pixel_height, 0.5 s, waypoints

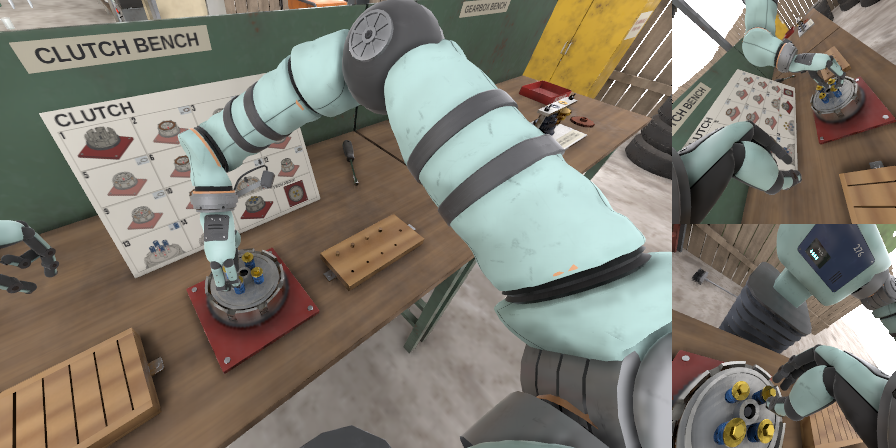R -150 413 279, 0 100 0, 9 0 -100, 17, tips 12 25 105, 20 54 106, 5 54 105. L -363 328 209, 1 100 1, -39 1 -92, 5, tips 13 -27 105, 13 -52 106, 6 -37 62. Base. Head -29 41. Camera 550, 4 71 70, 100 -5 0

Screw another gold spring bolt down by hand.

R234277127500501500500t500501499m500501501 L038276221500500500501t500500500i500500500m500500500 B500500500
